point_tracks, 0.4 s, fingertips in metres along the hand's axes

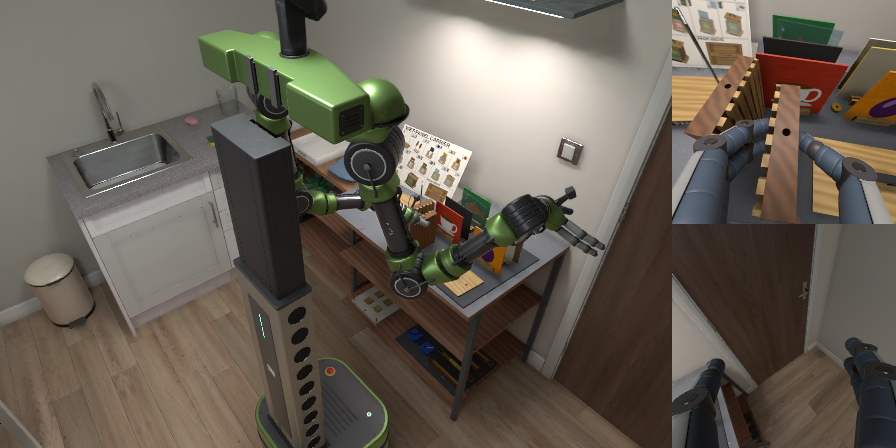R 610 12 1179, 88 34 33, 5 63 -78, 126, tips 0 -75 146, 12 74 147, -12 74 147. L 346 -13 1881, 63 19 75, 61 48 -64, 23, tips 0 19 144, 12 -21 146, -12 -21 147. Base. Camera 1331, -4 -78 -63
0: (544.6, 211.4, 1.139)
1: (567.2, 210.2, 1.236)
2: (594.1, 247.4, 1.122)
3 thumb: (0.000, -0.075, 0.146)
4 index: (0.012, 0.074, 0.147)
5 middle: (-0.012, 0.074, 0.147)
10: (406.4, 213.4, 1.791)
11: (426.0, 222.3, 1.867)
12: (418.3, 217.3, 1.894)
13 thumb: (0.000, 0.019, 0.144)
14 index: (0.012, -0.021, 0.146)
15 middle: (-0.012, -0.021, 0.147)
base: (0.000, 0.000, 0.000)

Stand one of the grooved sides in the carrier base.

0: (544.5, 211.4, 1.139)
1: (567.1, 210.2, 1.236)
2: (594.0, 247.5, 1.122)
10: (407.7, 198.9, 1.748)
11: (426.3, 207.6, 1.829)
12: (421.1, 204.4, 1.846)
13 thumb: (0.000, -0.011, 0.128)
14 index: (0.012, 0.005, 0.136)
15 middle: (-0.012, 0.006, 0.136)
